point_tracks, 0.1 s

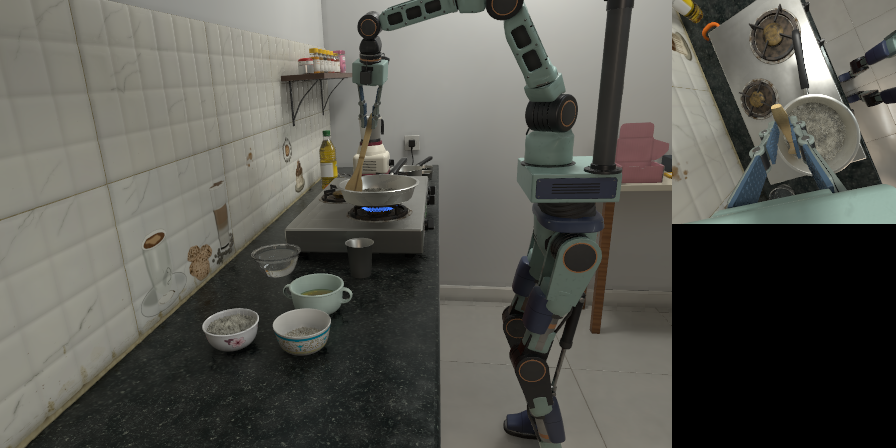R 104 -323 1466, 2 84 55, 94 17 -30, 20. Base. Camera 501, -6 -95 -29
0: (369.0, 81.5, 1.400)
1: (362.2, 119.2, 1.472)
2: (374.5, 120.6, 1.460)
base: (0.000, 0.000, 0.000)

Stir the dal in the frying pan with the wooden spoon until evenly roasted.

0: (369.6, 79.2, 1.412)
1: (366.2, 115.5, 1.490)
2: (372.2, 116.4, 1.483)
